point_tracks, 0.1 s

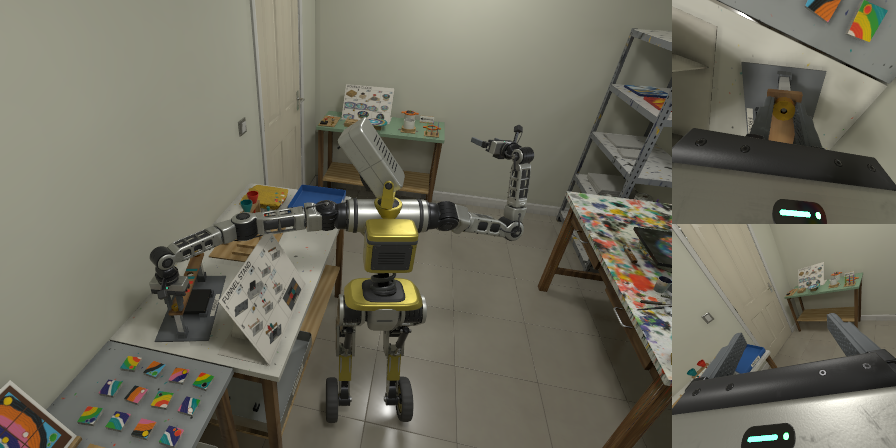R 623 -348 1650, -36 -44 82, 93 -5 37, 110. L -547 281 1350, -3 83 55, -100 -7 4, 27. Base. Camera 1929, 3 -83 -55
0: (504.9, 147.8, 1.552)
1: (472.1, 139.2, 1.626)
2: (496.5, 139.9, 1.675)
10: (167.5, 278.7, 1.284)
11: (167.8, 304.7, 1.351)
12: (181.3, 305.8, 1.349)
base: (0.000, 0.000, 0.000)

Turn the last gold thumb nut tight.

0: (505.0, 147.9, 1.552)
1: (472.1, 139.2, 1.626)
2: (496.6, 140.0, 1.675)
10: (167.6, 278.4, 1.285)
11: (171.1, 302.7, 1.359)
12: (178.8, 307.4, 1.342)
